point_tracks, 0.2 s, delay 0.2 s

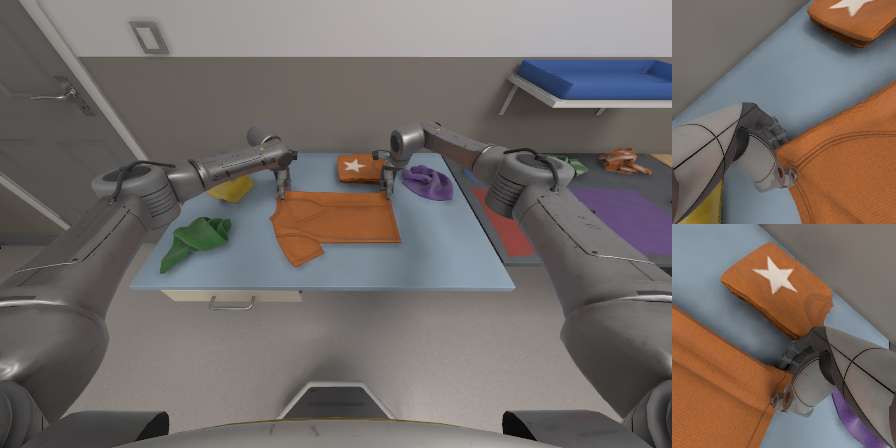R 189 -116 847, 0 88 48, 0 -48 88, 36, tips 14 25 134, 25 77 135, 6 77 135, -11 77 132. L -194 -116 848, 0 88 48, 0 48 -88, 36, tips 14 -25 134, 25 -77 136, 6 -77 135, -11 -77 131. Base. Head 0 48. Camera 1342, 0 -67 -75
0: (388.6, 160.2, 0.789)
1: (386.5, 195.1, 0.822)
2: (383.6, 189.8, 0.871)
3: (0.014, 0.025, 0.134)
4: (0.025, 0.077, 0.135)
5: (0.006, 0.077, 0.135)
6: (-0.011, 0.077, 0.132)
10: (279.9, 160.3, 0.791)
11: (282.1, 195.1, 0.823)
12: (285.1, 189.8, 0.872)
13: (0.014, -0.025, 0.134)
14: (0.025, -0.077, 0.136)
15: (0.006, -0.077, 0.135)
16: (-0.011, -0.077, 0.131)
base: (0.000, 0.000, 0.000)
head: (-0.001, 0.837)

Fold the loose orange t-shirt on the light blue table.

0: (390.5, 148.8, 0.764)
1: (387.0, 184.4, 0.813)
2: (384.3, 177.7, 0.858)
5: (0.006, 0.078, 0.135)
10: (278.3, 148.7, 0.764)
11: (281.5, 184.4, 0.812)
12: (284.4, 177.7, 0.858)
13: (0.014, -0.024, 0.134)
15: (0.006, -0.076, 0.135)
